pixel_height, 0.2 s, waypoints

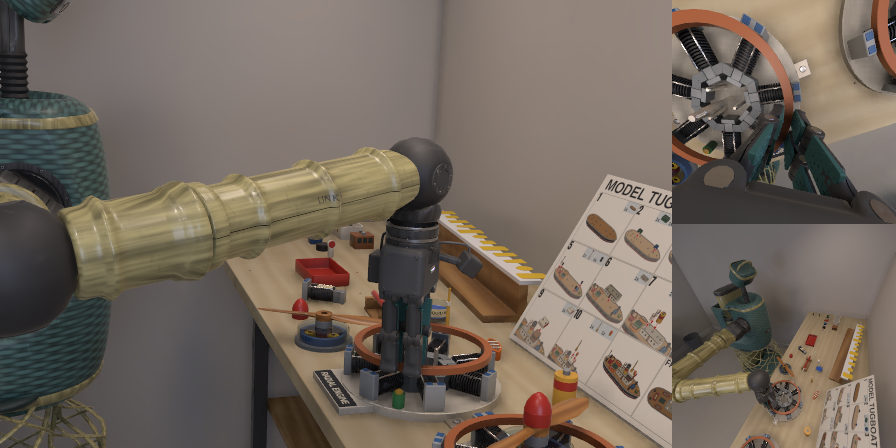R 99 384 992, 0 100 1, -37 1 -93, 12. Camera 457, 1 21 98, 100 -4 0

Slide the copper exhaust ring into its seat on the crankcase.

R403361066500500500496
